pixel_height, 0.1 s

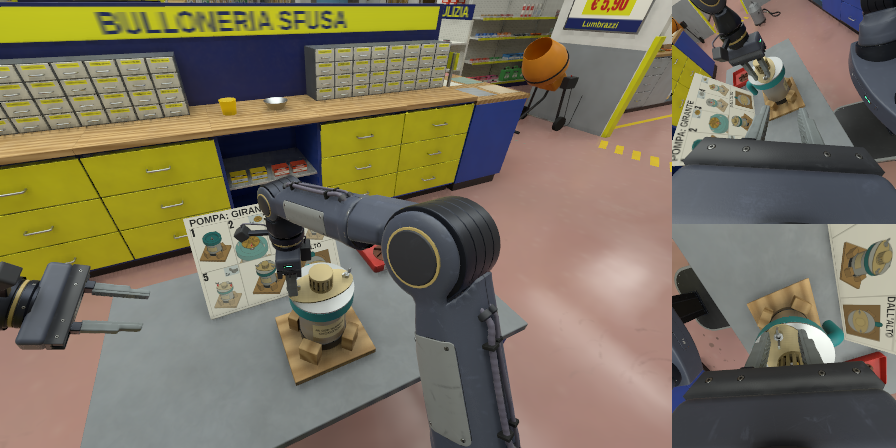R -97 502 453, 0 100 0, -13 0 99, 40. L -317 391 295, 81 51 30, 9 40 -91, 40. Camera 740, 0 60 80, 100 0 0

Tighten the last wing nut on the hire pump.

R292281238500500500500
